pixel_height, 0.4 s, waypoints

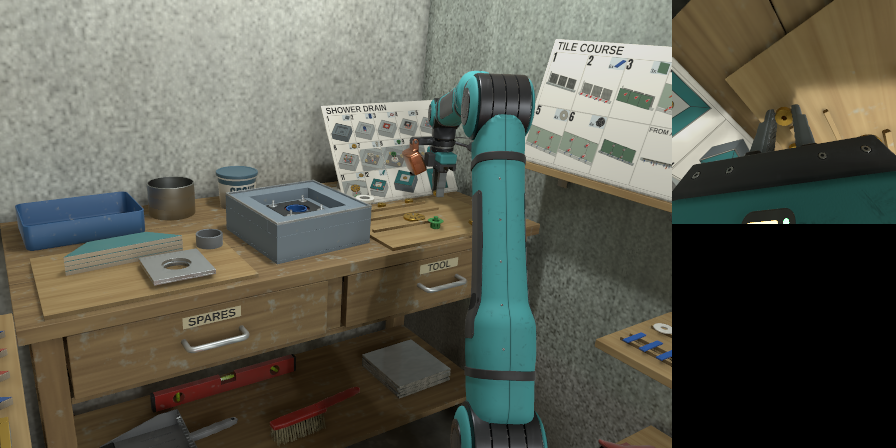R 311 474 1631, 0 100 0, 22 0 -98, 22. Camera 517, 1 34 94, 100 -3 0

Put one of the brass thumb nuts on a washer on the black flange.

R434176090500493500491
